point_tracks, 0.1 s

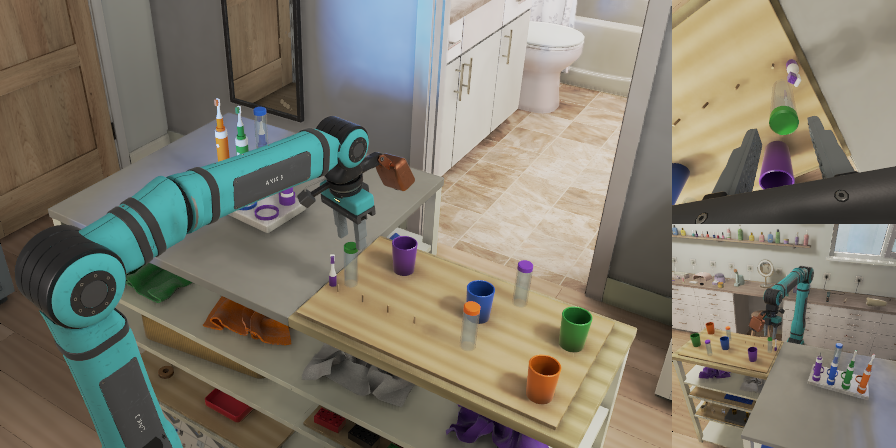R 31 26 1514, 11 79 61, -64 -42 65, 46. Base. Camera 1856, -1 -84 -55
0: (344.5, 187.5, 1.441)
1: (361.3, 243.0, 1.492)
2: (339.9, 229.0, 1.535)
base: (0.000, 0.000, 0.000)

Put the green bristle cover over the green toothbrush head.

0: (344.1, 195.4, 1.451)
1: (360.8, 250.3, 1.502)
2: (339.5, 236.1, 1.546)
